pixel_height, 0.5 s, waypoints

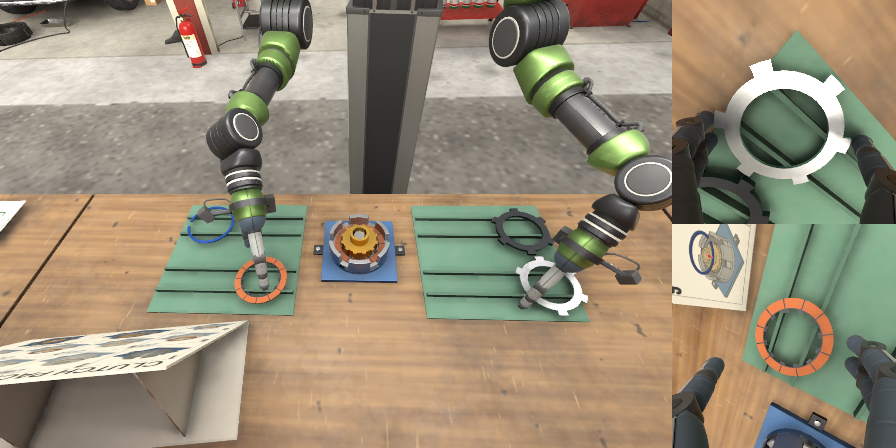R -175 516 329, -4 95 -32, -36 29 89, 120, tips 0 -69 146, 12 68 147, -12 68 147. L 397 572 297, 0 100 0, -81 0 -58, 126, tips 0 76 144, 12 -74 146, -12 -73 146. Base. Camera 588, -3 78 62, 100 4 0

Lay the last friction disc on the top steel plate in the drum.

R257258072500500500499t500500500i500499500m500500499 L547281016501501501478t500478505i500520505m500518504 B500500500
